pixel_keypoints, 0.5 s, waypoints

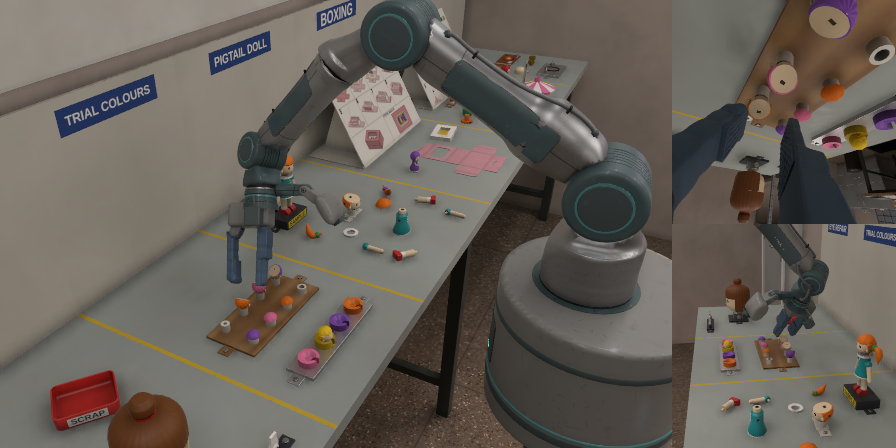R -149 107 1159, -2 99 -12, 97 -1 -23, 37. Base. Camera 760, -1 -86 -51

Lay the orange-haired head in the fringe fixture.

R421495510404586507432588509 B500500500
